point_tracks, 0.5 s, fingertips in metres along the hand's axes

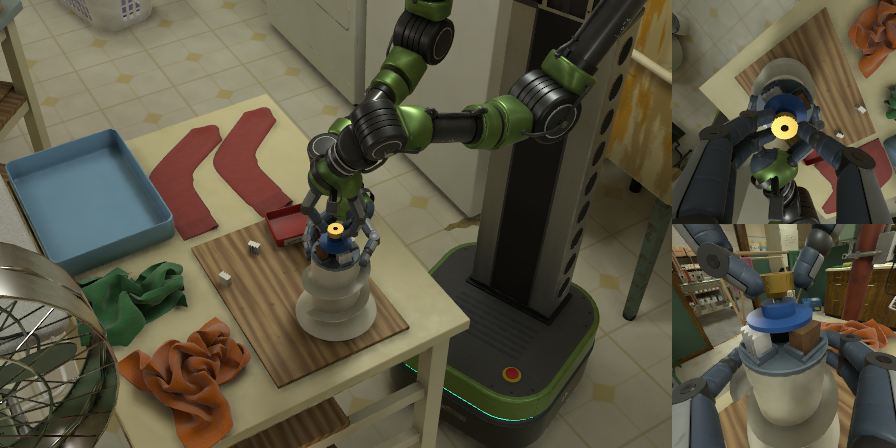R 1 56 1599, -23 79 -57, -97 -16 17, 81, tips 0 -49 145, 12 49 146, -12 49 146. L 0 6 1542, 1 72 70, -99 -10 12, 21, tips 0 22 145, 12 -18 146, -12 -15 146. Base. Camera 1309, 0 -72 -70
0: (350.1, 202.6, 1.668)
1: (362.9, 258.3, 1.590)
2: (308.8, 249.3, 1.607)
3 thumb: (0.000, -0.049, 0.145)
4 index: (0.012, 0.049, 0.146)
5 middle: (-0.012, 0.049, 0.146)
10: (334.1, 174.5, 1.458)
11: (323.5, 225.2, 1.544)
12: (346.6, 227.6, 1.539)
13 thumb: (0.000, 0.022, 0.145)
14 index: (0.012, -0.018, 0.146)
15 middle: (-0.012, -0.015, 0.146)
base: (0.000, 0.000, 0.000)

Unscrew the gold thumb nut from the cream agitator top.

0: (350.2, 203.6, 1.670)
1: (359.1, 258.9, 1.595)
2: (313.0, 251.2, 1.609)
3 thumb: (0.000, -0.018, 0.142)
4 index: (0.012, 0.024, 0.143)
5 middle: (-0.012, 0.025, 0.143)
10: (334.0, 174.7, 1.458)
11: (331.9, 219.1, 1.555)
12: (337.4, 234.2, 1.528)
13 thumb: (0.000, 0.020, 0.144)
14 index: (0.012, -0.015, 0.145)
15 middle: (-0.012, -0.014, 0.145)
